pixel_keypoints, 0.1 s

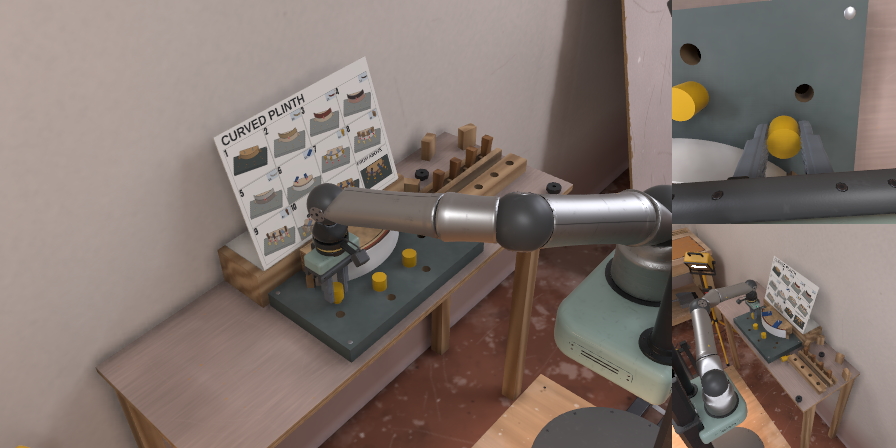R 0 137 1501, 7 78 62, -70 49 -52, 28. Base. Camera 1958, -7 -78 -63

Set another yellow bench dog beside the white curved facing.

R495537504503599499496607509 B500500500
